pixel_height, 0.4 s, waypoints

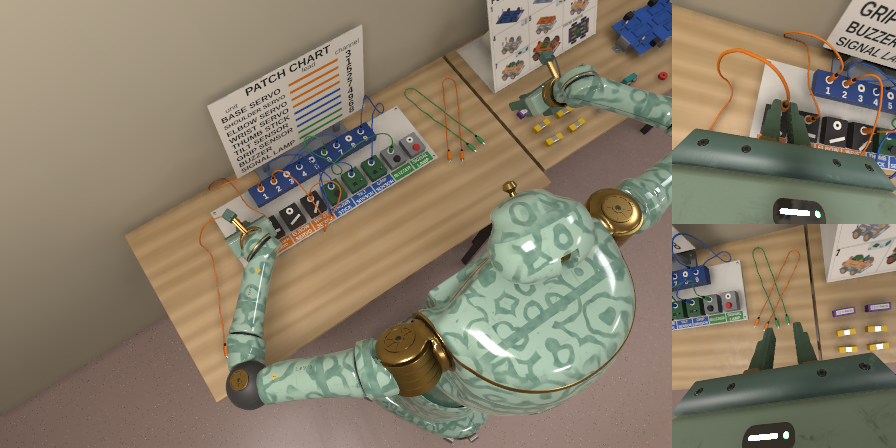R 476 1162 771, -30 87 39, 79 1 61, 26. L -219 1291 481, -34 77 54, 83 -2 55, 10. Base. Camera 1412, 1 93 36, 100 -1 0

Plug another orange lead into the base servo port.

R519101251 L245232083501501503490 B500500500
